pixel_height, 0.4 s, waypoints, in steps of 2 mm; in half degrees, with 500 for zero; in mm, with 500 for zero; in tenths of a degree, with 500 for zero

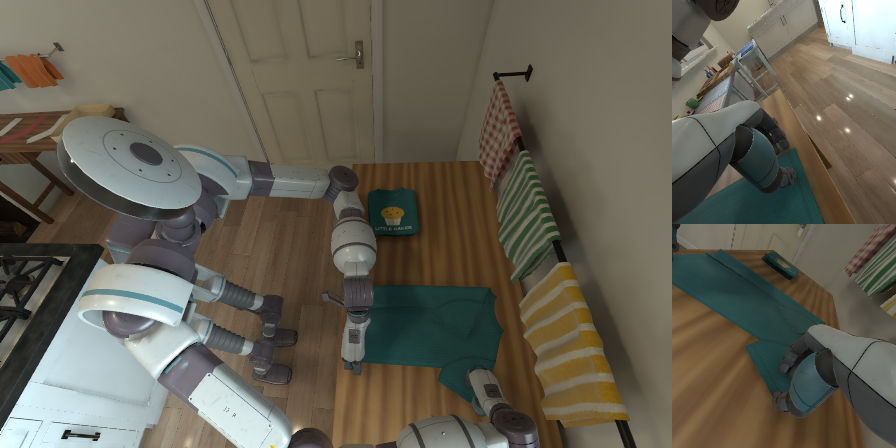R 272 1085 149, 0 100 1, 8 -1 100, 35, tips 21 30 153, 30 85 154, 6 86 154. L -70 1081 268, 0 100 0, 8 0 100, 34, tips 21 -31 153, 30 -85 155, 6 -85 155. Base. Camera 1886, -10 81 58, 99 12 0

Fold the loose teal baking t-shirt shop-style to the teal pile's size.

R472393399500500500501t500499500i500500501m500499500 L353353400500500500499t500500500i500500500m500500499 B500500500
